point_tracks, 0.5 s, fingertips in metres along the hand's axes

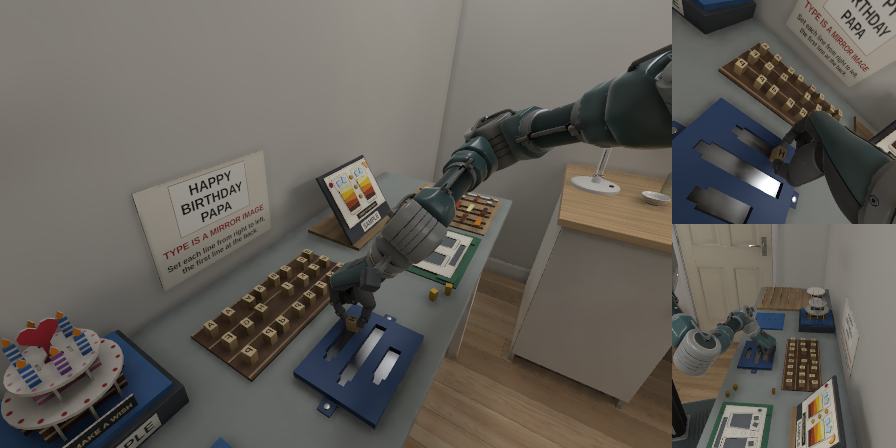R 31 173 596, 7 90 43, -84 -18 51, 8, tips 15 31 123, 16 63 125, 6 45 63, -10 43 56, -22 42 51. Base. Camera 1284, 1 -87 -49
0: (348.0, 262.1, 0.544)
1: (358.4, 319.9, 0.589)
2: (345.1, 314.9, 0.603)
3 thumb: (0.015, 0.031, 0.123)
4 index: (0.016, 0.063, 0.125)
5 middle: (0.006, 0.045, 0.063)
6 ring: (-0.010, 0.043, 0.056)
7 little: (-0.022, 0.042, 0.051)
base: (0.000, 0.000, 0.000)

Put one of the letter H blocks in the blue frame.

0: (349.6, 263.8, 0.545)
1: (354.9, 319.9, 0.595)
2: (345.6, 315.9, 0.605)
3 thumb: (0.015, 0.039, 0.121)
4 index: (0.016, 0.054, 0.122)
6 ring: (-0.011, 0.043, 0.056)
7 little: (-0.021, 0.041, 0.052)
